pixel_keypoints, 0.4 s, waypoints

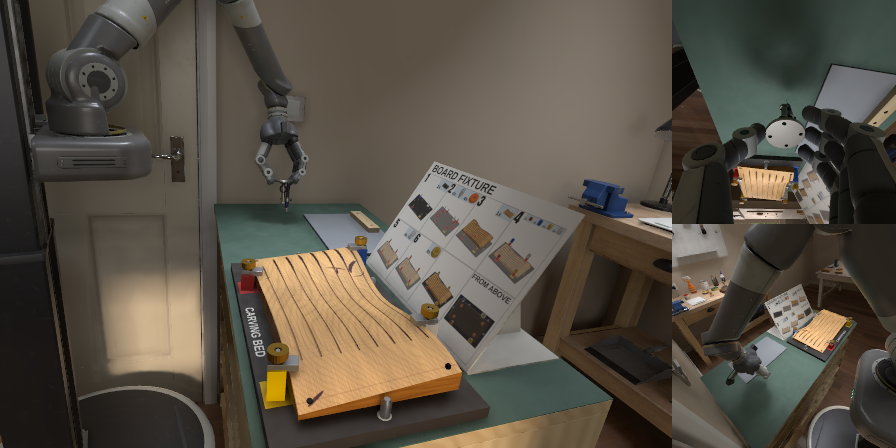R -161 -141 1210, 8 100 0, 92 -7 39, 51, tips 0 -36 176, 30 32 178, 0 38 178, -30 32 178. Base. Camera 407, 9 -94 -32

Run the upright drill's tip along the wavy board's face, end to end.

R429378487422434471441434464t500502500i500501500m500494499r500501500 B500500500
